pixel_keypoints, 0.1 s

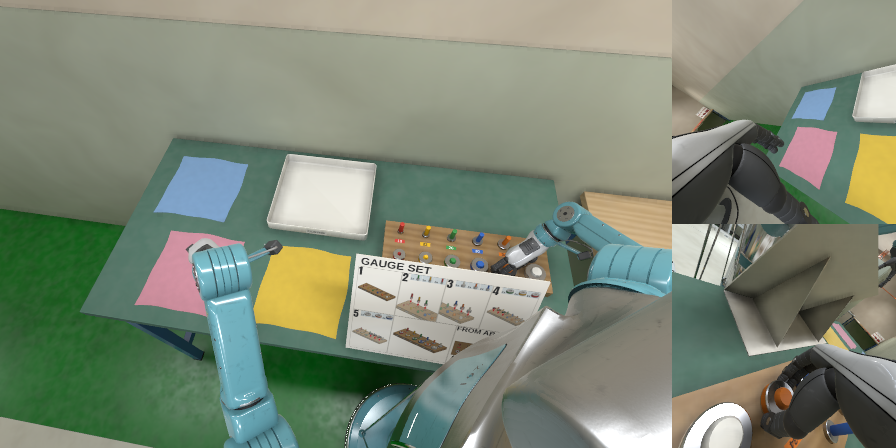R 492 130 1020, 2 51 86, -94 31 -17, 45, tips 16 16 124, 21 76 125, 4 77 126. L -220 97 698, 2 52 86, 75 56 -36, 96, tips 15 12 123, 21 -106 124, 4 -106 125. Base. Camera 1834, -2 -52 -86

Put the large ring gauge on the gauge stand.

R689539500681560500660573499t500497500i500503500m500503500 L366530500 B500500500
